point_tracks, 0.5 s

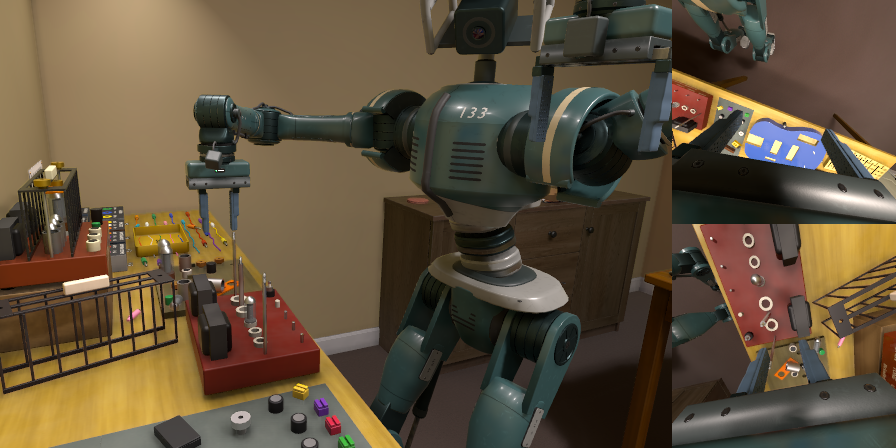R -222 1 906, -2 97 24, -92 7 -38, 42. L 272 -96 511, -3 97 25, 56 22 -80, 110. Base. Camera 437, 2 -97 -25
0: (216.5, 160.5, 0.877)
1: (234.9, 222.3, 0.918)
2: (202.2, 224.6, 0.895)
10: (606.4, 13.9, 0.481)
11: (653.6, 138.8, 0.459)
12: (533.8, 130.1, 0.563)
base: (0.000, 0.000, 0.000)

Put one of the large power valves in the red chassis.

0: (187.6, 159.7, 0.975)
1: (205.3, 214.9, 1.021)
2: (176.0, 218.1, 0.989)
10: (606.3, 14.0, 0.481)
11: (653.6, 138.8, 0.459)
12: (533.7, 130.2, 0.563)
